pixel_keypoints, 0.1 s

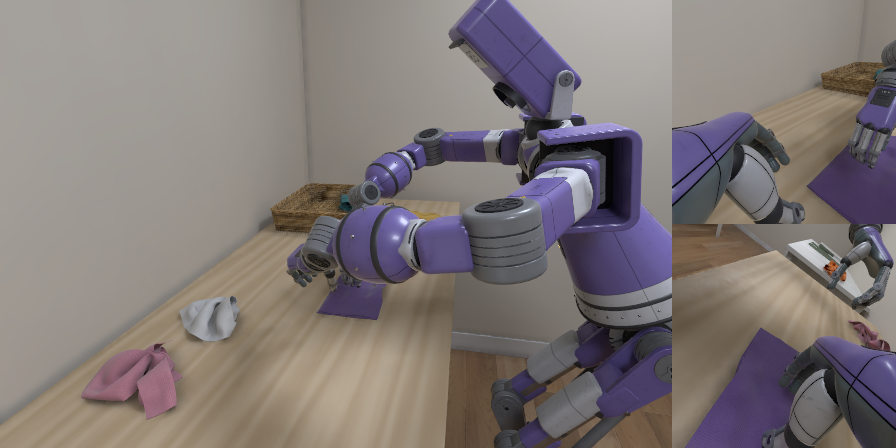R 63 139 1178, 2 95 30, -31 29 -90, 52, tips 15 13 125, 21 80 125, 4 81 125, -12 80 122. L -30 118 946, 26 67 69, 73 33 -60, 46, tips 15 -17 125, 21 -77 125, 4 -77 125, -13 -77 122. Base. Camera 1333, -3 -95 -30

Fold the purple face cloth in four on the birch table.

R522513498525570496519585502t500500500i500500500m500500500r500500500 L466528497494590501474574496t500500500i500500501m500500500r500500500 B500500500
